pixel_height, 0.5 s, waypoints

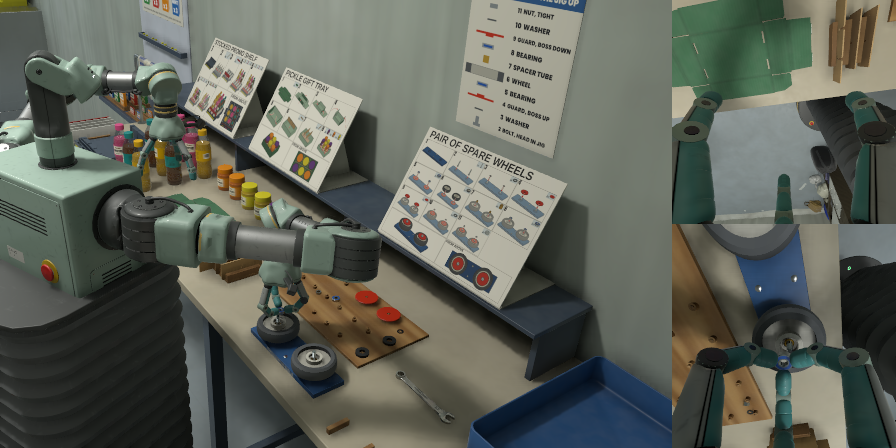R -94 855 1208, 0 100 1, -99 0 15, 16, tips 0 -16 132, 14 8 132, -14 8 132. L -421 673 1598, 0 100 0, 84 0 -54, 142, tips 0 82 147, 71 -41 147, -71 -41 147. Base. Camera 923, 2 46 89, 100 -4 0

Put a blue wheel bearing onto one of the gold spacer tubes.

R277313066499500500485t500506496i492495494m509496494 L170167250 B500500500
